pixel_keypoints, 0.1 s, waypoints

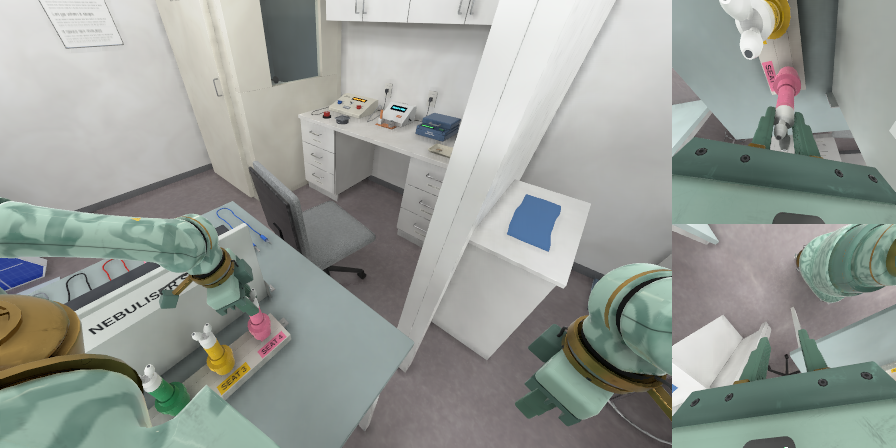R 278 236 347, 0 76 65, -86 33 -38, 40. L -180 167 535, 25 67 70, -36 -61 71, 25. Base. Head 30 40. Camera 635, 0 -76 -64

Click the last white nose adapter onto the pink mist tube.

R755699504 L383570499414605493416627505 B500500500 E499501
